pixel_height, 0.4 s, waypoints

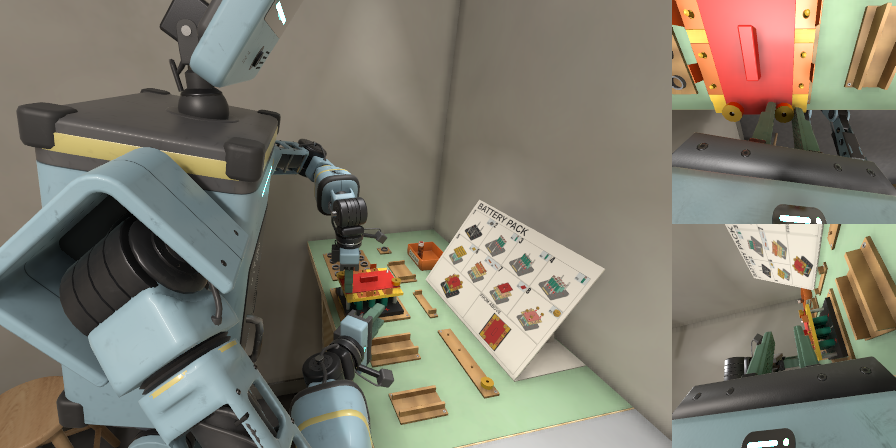R 92 501 643, 54 0 84, 0 100 0, 28. L 33 534 818, 0 100 -1, -1 -1 -100, 25. Base. Camera 633, 0 40 92, 100 0 0

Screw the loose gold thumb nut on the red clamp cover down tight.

R377315132 L348284099500601500490 B500500500
